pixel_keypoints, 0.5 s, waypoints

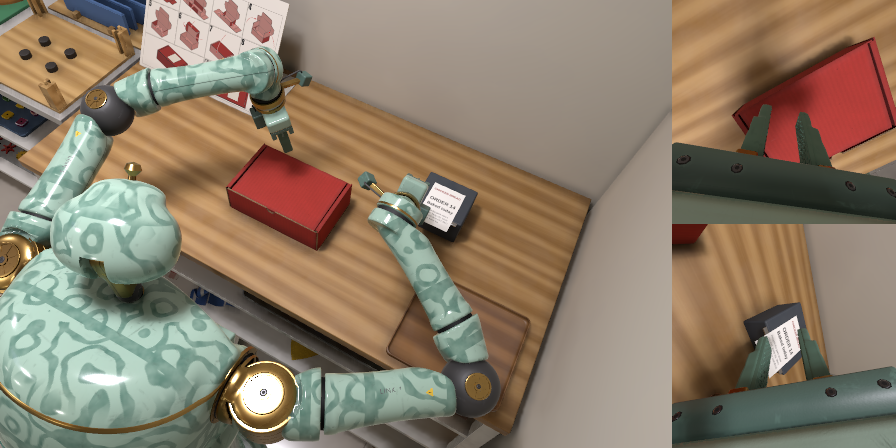R 157 -56 1057, 28 -22 93, 39 -86 -32, 32. L -114 -185 1138, 15 50 86, 34 79 -52, 30. Base. Camera 1821, 5 -55 -83

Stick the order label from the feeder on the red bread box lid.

R567533521582515510591485501 L434314503451380505444358504 B500500500
